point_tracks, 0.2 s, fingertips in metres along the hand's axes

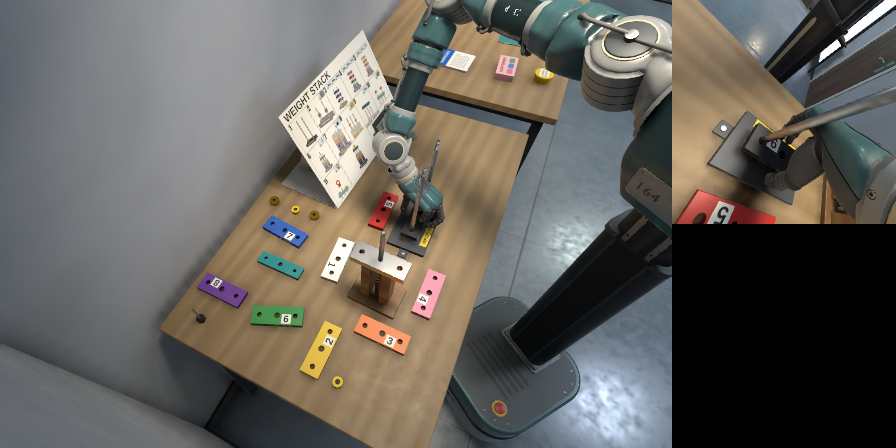R 218 -17 999, -1 66 75, 89 35 -29, 54, tips 15 2 124, 21 71 126, 4 71 125, -10 40 59, -21 38 55. Base. Camera 868, -4 -57 -82
0: (429.0, 181.5, 0.909)
1: (406.3, 211.4, 1.009)
2: (433.9, 221.3, 0.988)
3 thumb: (0.015, 0.002, 0.124)
4 index: (0.021, 0.071, 0.126)
5 middle: (0.004, 0.071, 0.125)
6 ring: (-0.010, 0.040, 0.059)
7 little: (-0.021, 0.038, 0.055)
base: (0.000, 0.000, 0.000)

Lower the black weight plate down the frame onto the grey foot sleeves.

0: (429.3, 180.5, 0.906)
1: (406.5, 210.6, 1.006)
2: (434.1, 220.5, 0.985)
4 index: (0.022, 0.072, 0.126)
5 middle: (0.004, 0.072, 0.125)
7 little: (-0.020, 0.038, 0.054)
